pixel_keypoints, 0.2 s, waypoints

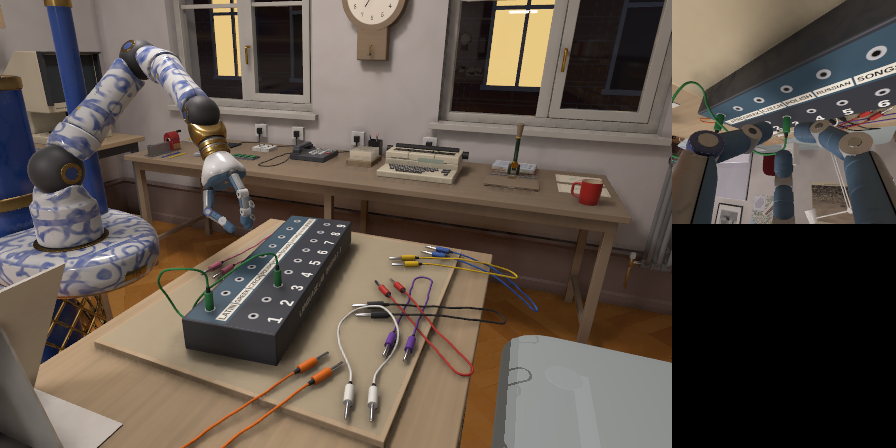R -190 -3 886, 37 91 -19, 93 -35 13, 24, tips 0 -21 146, 17 10 146, -17 10 146. Base. Camera 478, 1 -93 -36

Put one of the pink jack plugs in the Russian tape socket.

R389410536387491523411486538t500500500i501501500m499500500
